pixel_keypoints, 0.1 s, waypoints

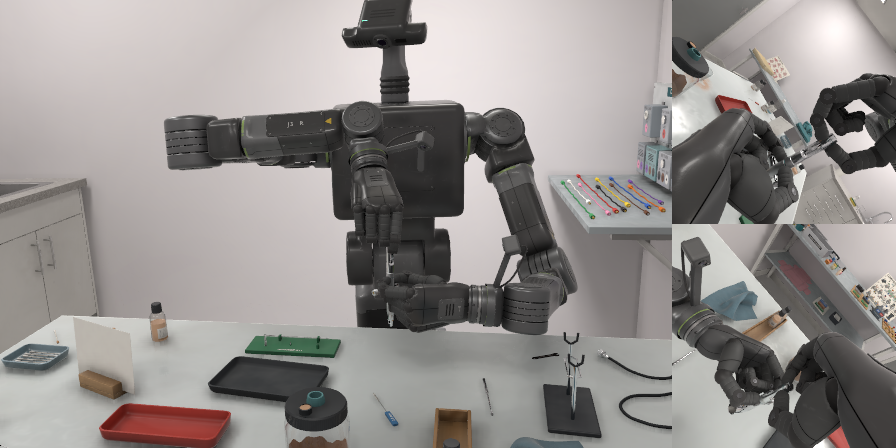R 83 48 971, 5 98 19, 12 19 -98, 0, tips 19 35 106, 19 57 107, 6 43 71, -10 40 63, -21 39 57. L 79 90 991, -71 -24 66, 70 -22 68, 0, tips 18 -36 105, 19 -55 108, 7 -45 63, -10 -43 56, -22 -42 51. Base. Camera 502, -4 -97 -24

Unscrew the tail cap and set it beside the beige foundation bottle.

R547431498549542496554545503t500510495i502490495m500500496r500500496l501501498 L608619501551579500543584500t502479487i504520484m500501500r500501501l501500500 B500500500
